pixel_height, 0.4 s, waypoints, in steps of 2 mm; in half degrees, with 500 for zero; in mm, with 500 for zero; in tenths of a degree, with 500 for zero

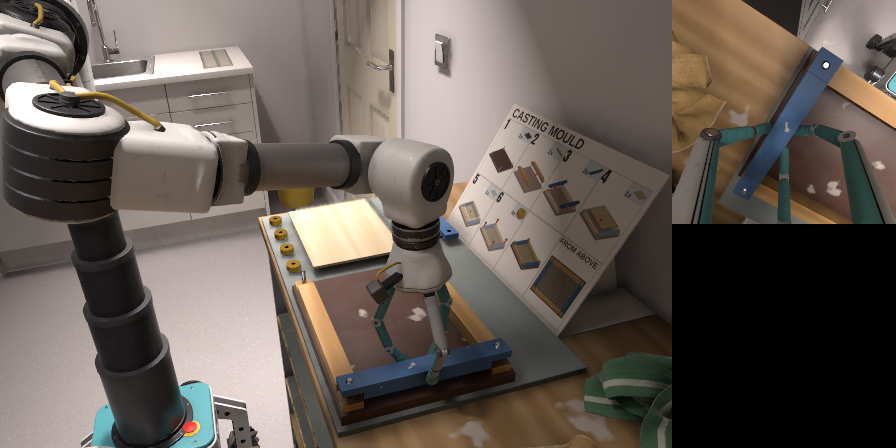R 92 550 604, 5 100 -2, -28 3 96, 33, tips 0 -27 199, 17 11 199, -18 11 199. Base. Camera 1459, -3 47 88, 100 6 0

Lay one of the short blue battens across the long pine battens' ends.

R422367451499500499485t500510498i499494499m500494499 B500500500
